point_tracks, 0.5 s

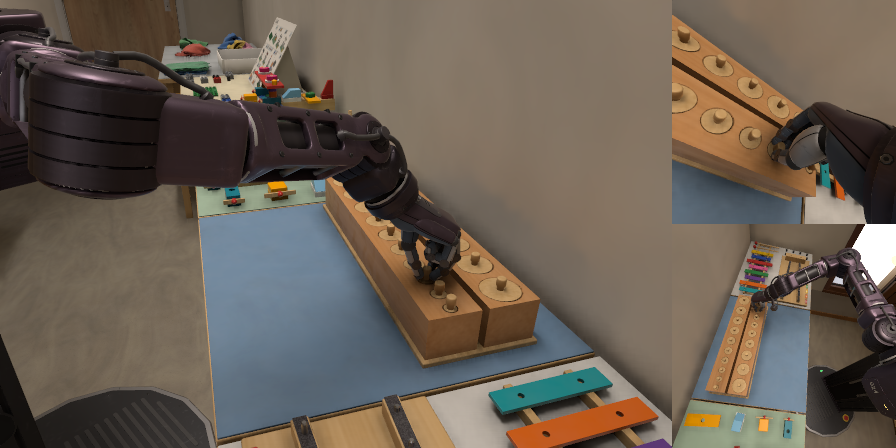R 118 59 637, 2 88 48, 99 -6 8, 4, tips 12 30 105, 21 46 106, 5 47 105, -9 35 48, -18 34 44. Base. Camera 423, -1 -89 -45
0: (432.8, 184.1, 0.580)
1: (416.5, 269.4, 0.636)
2: (434.8, 268.0, 0.638)
3: (0.012, 0.030, 0.105)
4: (0.021, 0.046, 0.106)
5: (0.005, 0.047, 0.105)
6: (-0.009, 0.035, 0.048)
7: (-0.018, 0.034, 0.044)
base: (0.000, 0.000, 0.000)

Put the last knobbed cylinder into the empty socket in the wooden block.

0: (433.9, 174.8, 0.574)
1: (410.6, 262.1, 0.629)
2: (442.2, 259.7, 0.633)
3: (0.012, 0.018, 0.105)
4: (0.020, 0.060, 0.106)
5: (0.005, 0.059, 0.105)
6: (-0.009, 0.035, 0.049)
7: (-0.018, 0.034, 0.045)
